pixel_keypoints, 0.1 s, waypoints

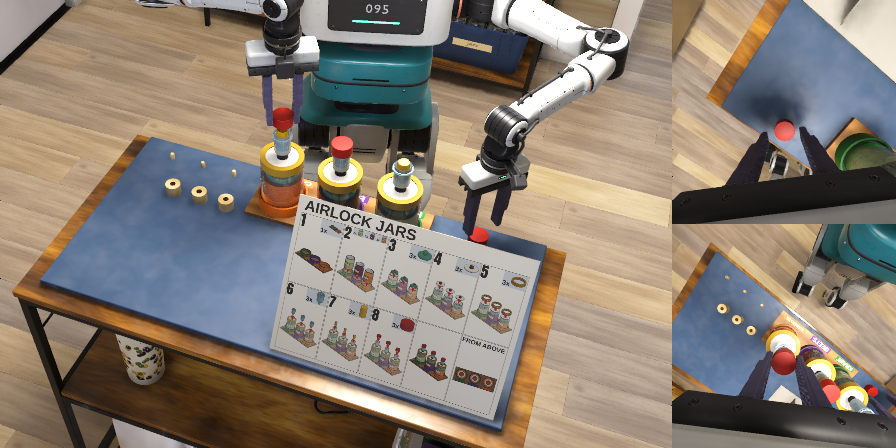R -103 -208 1646, -4 69 73, 98 -11 15, 41. L 298 -2 1728, -4 68 73, -90 30 -32, 57. Base. Camera 1318, 4 -68 -73

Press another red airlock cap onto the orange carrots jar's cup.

R446263500435340500459337499 L654436503628507502659491503 B500500500
